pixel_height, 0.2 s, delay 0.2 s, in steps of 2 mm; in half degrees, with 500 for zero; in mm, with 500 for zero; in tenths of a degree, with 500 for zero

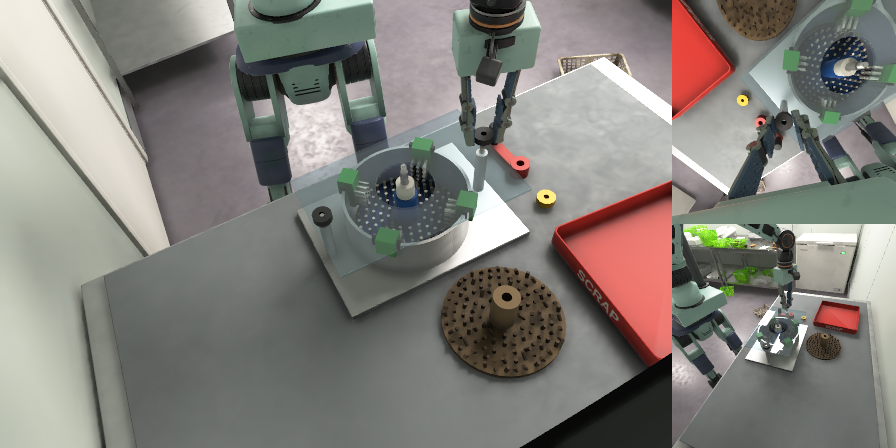R 138 571 577, 0 100 0, -100 0 -1, 29. Base. Camera 1578, -12 80 59, 99 14 0

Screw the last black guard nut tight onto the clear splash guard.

R483131500500500500491 B500500500
